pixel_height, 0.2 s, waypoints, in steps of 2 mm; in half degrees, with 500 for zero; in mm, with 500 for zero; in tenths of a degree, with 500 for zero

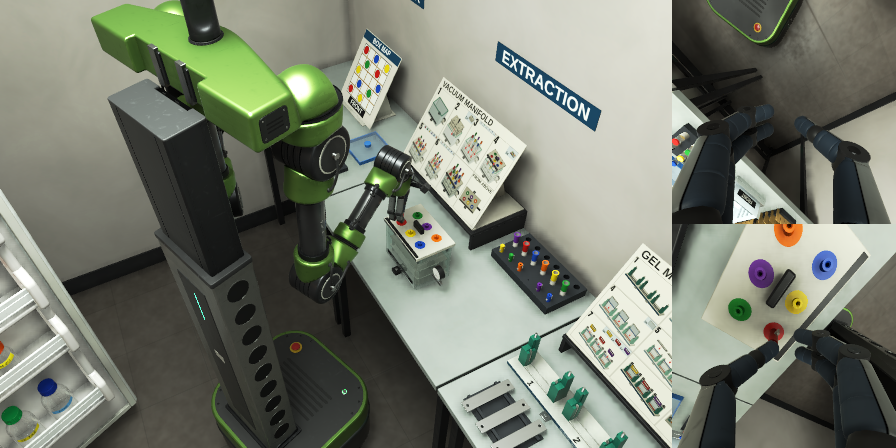R 100 1151 1178, -1 100 -5, -38 -5 -92, 16, tips 0 -14 143, 12 19 146, -12 19 147. L -498 1203 1507, 13 99 -4, -95 14 27, 22, tips 0 20 146, 12 -19 146, -12 -18 146. Base. Camera 2148, -5 71 70, 100 7 0

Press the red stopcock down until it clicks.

R399212502497498503520t500479508i500500500m500500500 L214164473500500500501t500500500i500500500m500500500 B500500500
